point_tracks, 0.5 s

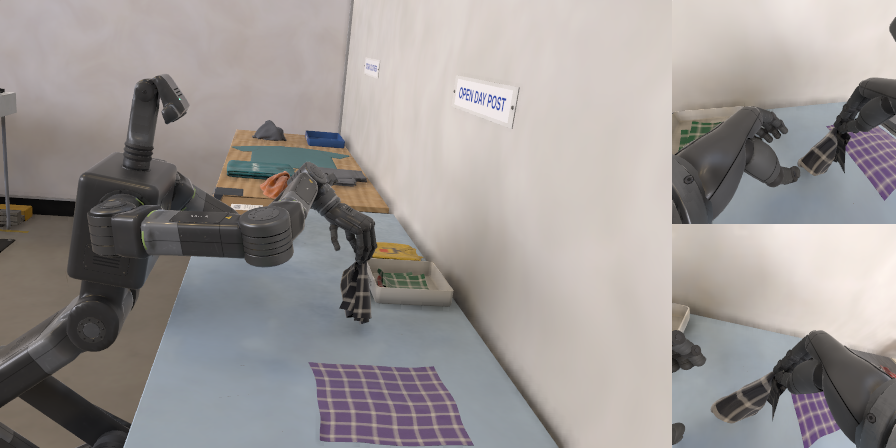R 66 75 1466, 17 94 31, 91 -3 -40, 0, tips 14 42 124, 23 49 125, 4 50 126, -13 47 122, -27 49 109. L 39 55 1587, 7 88 -47, -99 2 -10, 56, tips 14 -12 125, 22 -82 125, 4 -83 125, -13 -83 122, -28 -85 109. Base. Camera 674, 10 -96 -28
0: (354.7, 206.9, 1.429)
1: (358.7, 254.6, 1.470)
2: (366.6, 254.5, 1.462)
3: (0.014, 0.042, 0.124)
4: (0.023, 0.049, 0.125)
5: (0.004, 0.050, 0.126)
6: (-0.013, 0.047, 0.122)
7: (-0.027, 0.049, 0.109)
10: (346.6, 204.0, 1.643)
11: (335.5, 244.7, 1.583)
12: (364.8, 244.0, 1.590)
13: (0.014, -0.012, 0.125)
14: (0.022, -0.082, 0.125)
15: (0.004, -0.083, 0.125)
16: (-0.013, -0.083, 0.122)
17: (-0.028, -0.085, 0.109)
base: (0.000, 0.000, 0.000)

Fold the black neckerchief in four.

0: (354.7, 206.9, 1.429)
1: (358.7, 254.5, 1.470)
2: (366.6, 254.5, 1.462)
3: (0.019, 0.072, 0.109)
4: (0.019, 0.031, 0.116)
5: (0.005, 0.040, 0.121)
6: (-0.013, 0.048, 0.122)
10: (343.3, 208.7, 1.623)
11: (334.3, 251.4, 1.566)
12: (363.6, 249.8, 1.579)
13: (0.014, -0.011, 0.124)
14: (0.021, -0.082, 0.125)
